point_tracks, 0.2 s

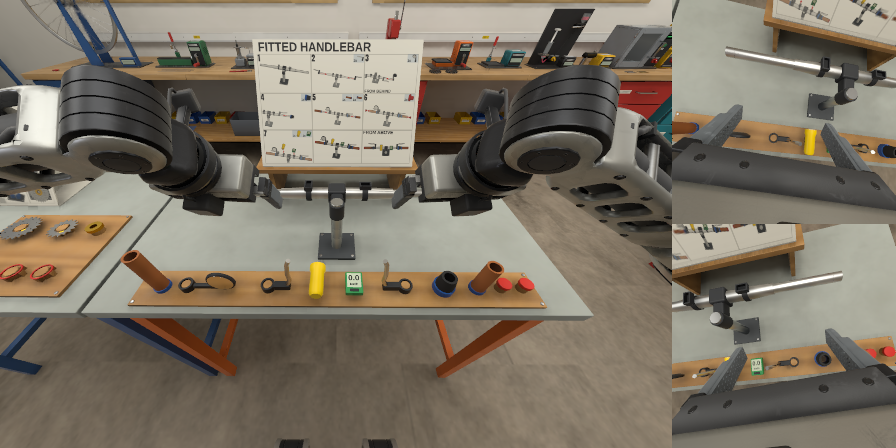R 162 -41 380, -4 17 98, 100 -4 4, 110. L -159 -41 381, 4 17 98, 100 5 -5, 110. Base. Head 0 46. Camera 1345, 0 -70 -72
0: (477.3, 170.5, 0.262)
1: (392.8, 200.6, 0.378)
2: (467.8, 197.6, 0.383)
10: (195.1, 170.2, 0.263)
11: (279.2, 200.6, 0.377)
12: (204.6, 197.1, 0.384)
base: (0.000, 0.000, 0.000)
head: (-0.001, 0.802)

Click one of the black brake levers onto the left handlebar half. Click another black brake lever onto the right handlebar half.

0: (461.4, 190.2, 0.282)
1: (384.8, 214.0, 0.395)
2: (455.4, 207.8, 0.404)
10: (211.0, 188.1, 0.283)
11: (286.5, 213.1, 0.396)
12: (216.1, 207.2, 0.405)
